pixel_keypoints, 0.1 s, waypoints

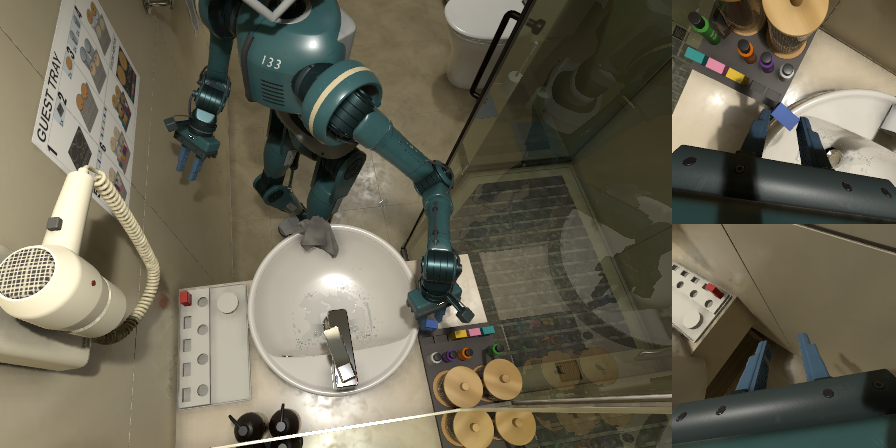R -400 -141 1076, -44 79 43, -79 -57 24, 35. L 223 228 951, 8 69 72, -93 32 -20, 34. Base. Camera 1912, 3 -42 -91

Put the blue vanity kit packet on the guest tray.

R364361500358429500344412500 L613615529603662526617646527 B500500500
